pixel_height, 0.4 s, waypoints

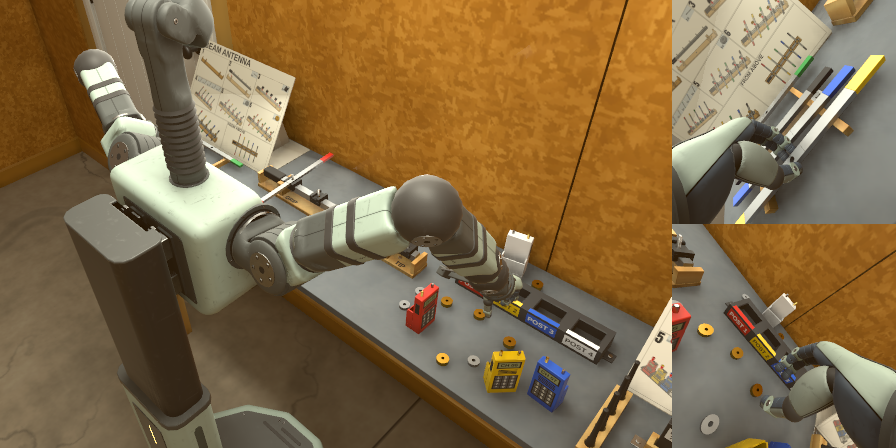R 300 893 791, 0 100 0, 67 -1 74, 33, tips 13 17 104, 20 62 105, 5 62 105, -8 34 55. L -491 1003 1466, 0 100 1, -68 0 -73, 10, tips 13 -28 104, 20 -52 105, 5 -51 105, -8 -34 55. Base. Camera 1031, -1 65 76, 100 2 0

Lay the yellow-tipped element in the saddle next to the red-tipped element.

R494305139500500500499t500500500i500500500m500501500r500500500 L177163029499500500490t501481493i498509497m499509495r500500496 B500500500
